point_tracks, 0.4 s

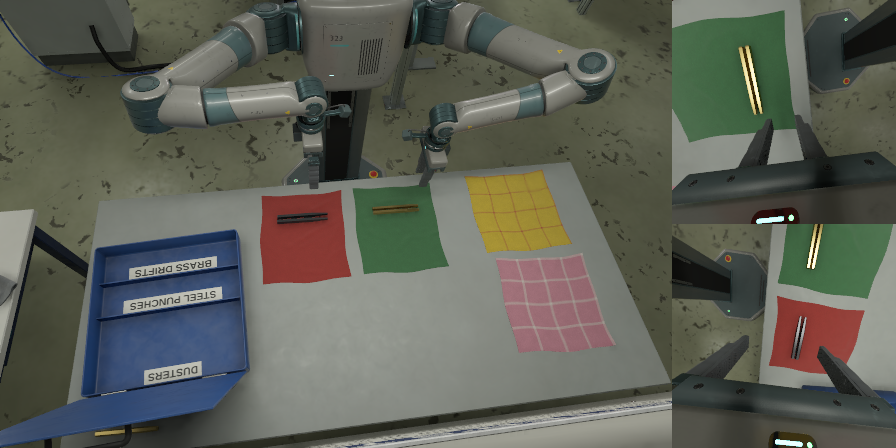R -67 -167 1152, -4 45 89, 11 89 -45, 128. L 269 -149 1290, -4 45 89, -11 -89 45, 41. Base. Camera 2045, 4 -45 -89
0: (310.2, 135.7, 1.045)
1: (308.9, 142.0, 1.185)
2: (313.1, 185.6, 1.119)
10: (430.1, 152.3, 1.183)
11: (418.8, 167.5, 1.304)
12: (422.7, 183.7, 1.277)
base: (0.000, 0.000, 0.000)

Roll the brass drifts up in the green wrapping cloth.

0: (322.9, 140.3, 1.072)
1: (320.6, 149.2, 1.207)
2: (324.6, 185.3, 1.151)
10: (429.5, 153.8, 1.190)
11: (418.4, 168.8, 1.311)
12: (422.2, 184.9, 1.284)
